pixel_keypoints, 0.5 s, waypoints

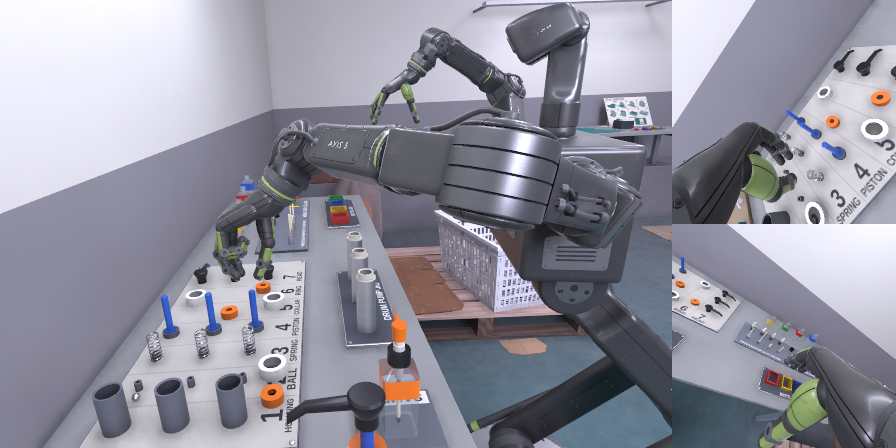R 167 -294 1118, 4 95 31, -99 -1 16, 96, tips 15 -12 123, 21 106 124, 4 106 125, -13 107 122, -28 104 102. L -142 76 640, 0 98 17, 98 3 -19, 18, tips 15 -31 124, 24 -64 126, 7 -64 125, -10 -41 66, -21 -39 59. Base. Camera 413, -4 -95 -31

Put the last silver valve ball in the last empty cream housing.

R558276500 L303575392315700376292699366t500500500i500500500m500500500r500500499l499500500 B500500500
